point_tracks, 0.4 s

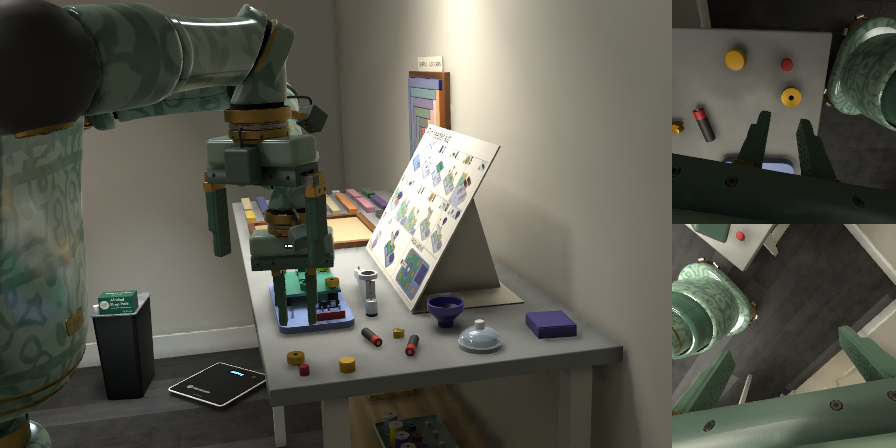R -74 27 788, 5 97 22, 89 6 -46, 110. L -53 127 1017, 6 97 23, -100 5 4, 29. Base. Camera 414, -5 -97 -22
0: (258.6, 136.6, 0.762)
1: (217.9, 243.3, 0.818)
2: (319.4, 252.0, 0.759)
10: (290.5, 230.7, 0.989)
11: (279.3, 314.8, 1.018)
12: (314.2, 313.2, 1.016)
base: (0.000, 0.000, 0.000)

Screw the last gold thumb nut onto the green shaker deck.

0: (258.7, 136.6, 0.762)
1: (218.0, 243.3, 0.818)
2: (319.5, 251.9, 0.759)
10: (288.0, 239.2, 0.978)
11: (276.9, 325.5, 1.001)
12: (312.2, 321.5, 1.008)
